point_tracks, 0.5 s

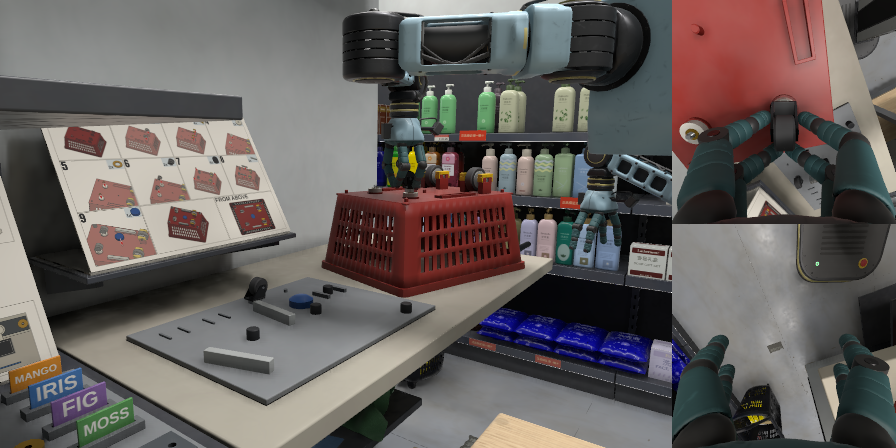R 650 47 1240, 0 99 16, -85 9 -51, 112, tips 19 -66 131, 19 66 131, -19 66 131, -19 -66 131. L 142 -87 1044, 1 99 17, 34 15 -93, 26, tips 18 22 130, 19 -21 130, -19 -8 126, -19 9 126. Base. Camera 303, 0 -99 -17
0: (598.8, 194.2, 1.221)
1: (609.8, 239.1, 1.274)
2: (579.1, 244.9, 1.206)
3: (0.019, -0.066, 0.131)
4: (0.019, 0.066, 0.131)
5: (-0.019, 0.066, 0.131)
6: (-0.019, -0.066, 0.131)
10: (403.0, 123.7, 1.024)
11: (407.3, 182.6, 1.023)
12: (397.2, 181.0, 1.066)
13: (0.018, 0.022, 0.130)
14: (0.019, -0.021, 0.130)
15: (-0.019, -0.008, 0.126)
16: (-0.019, 0.009, 0.126)
base: (0.000, 0.000, 0.000)

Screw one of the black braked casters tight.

0: (598.9, 194.3, 1.221)
1: (609.8, 239.2, 1.274)
2: (579.1, 245.0, 1.206)
10: (411.8, 123.6, 1.011)
11: (428.1, 182.4, 1.029)
12: (393.4, 182.4, 1.034)
13: (0.018, 0.034, 0.131)
14: (0.019, -0.034, 0.130)
15: (-0.019, -0.033, 0.131)
16: (-0.019, 0.033, 0.131)
